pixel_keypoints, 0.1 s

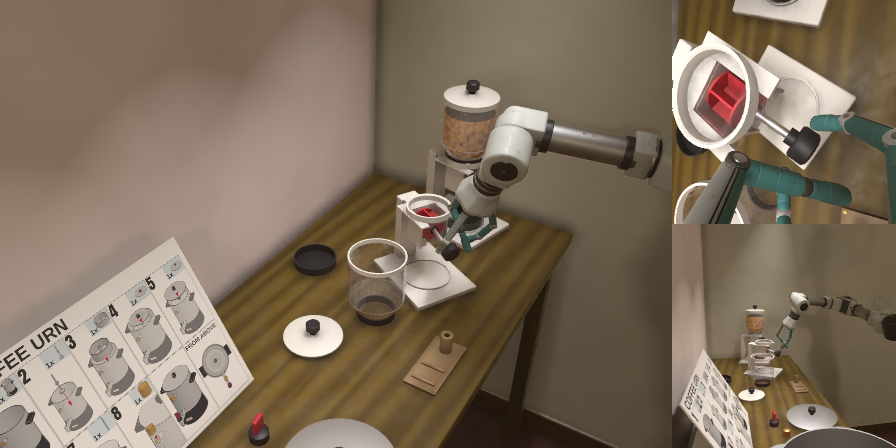R 235 27 1427, -21 50 84, 43 82 -38, 70, tips 0 53 155, 31 18 200, -31 18 200. Base. Camera 986, -1 -83 -56

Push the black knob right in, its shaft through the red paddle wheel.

R635473494601489495624546494t500500500i501500501m500500500
